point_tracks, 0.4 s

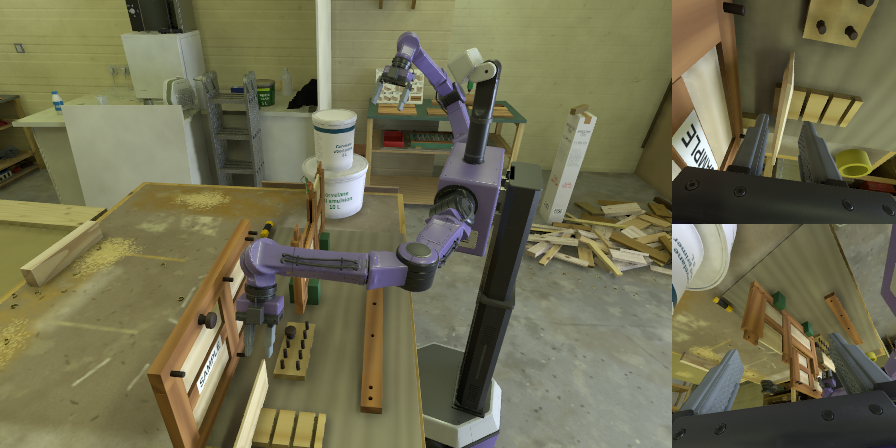R 182 -427 1413, -34 93 14, 82 36 -44, 94. L -172 280 889, -6 98 17, 99 8 -10, 35. Base. Camera 866, 0 -86 -51
0: (398.3, 69.3, 1.397)
1: (372.3, 99.1, 1.438)
2: (400.5, 106.4, 1.388)
10: (259.6, 297.2, 0.869)
11: (270.1, 349.8, 0.886)
12: (246.3, 347.1, 0.892)
base: (0.000, 0.000, 0.000)

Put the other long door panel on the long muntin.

0: (398.3, 69.3, 1.397)
1: (372.4, 99.1, 1.438)
2: (400.6, 106.4, 1.388)
10: (255.9, 308.3, 0.856)
11: (267.4, 362.0, 0.870)
12: (243.1, 359.9, 0.875)
